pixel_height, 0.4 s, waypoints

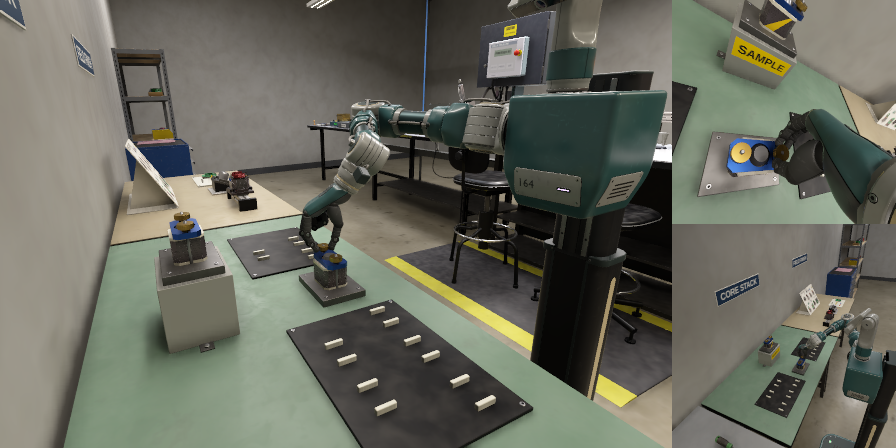R -39 302 787, 1 100 0, -100 1 1, 18, tips 15 29 124, 24 61 125, 7 64 125, -10 43 56, -22 42 51. Base. Camera 390, -1 31 95, 100 3 0

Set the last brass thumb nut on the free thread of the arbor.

R321245086501608501484t503515496i499493498m499494498r500499500l500500500 B500500500
